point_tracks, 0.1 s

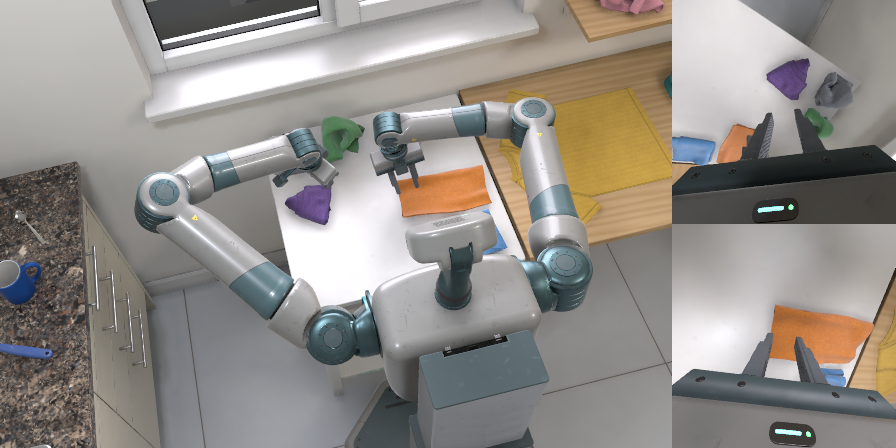R 191 -105 2029, 25 47 84, 94 -32 -10, 40. L -37 -117 1906, 15 20 97, -76 -61 24, 40. Base. Camera 2536, -8 -52 -85
0: (397.6, 160.2, 1.927)
1: (394.9, 187.9, 2.032)
2: (416.1, 180.7, 2.026)
10: (311.9, 164.0, 1.789)
11: (311.6, 169.9, 1.913)
12: (329.2, 183.9, 1.898)
base: (0.000, 0.000, 0.000)

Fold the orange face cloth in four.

0: (396.4, 164.6, 1.941)
1: (393.8, 192.0, 2.045)
2: (414.9, 184.8, 2.039)
10: (311.8, 164.0, 1.789)
11: (311.6, 170.0, 1.913)
12: (329.2, 183.9, 1.898)
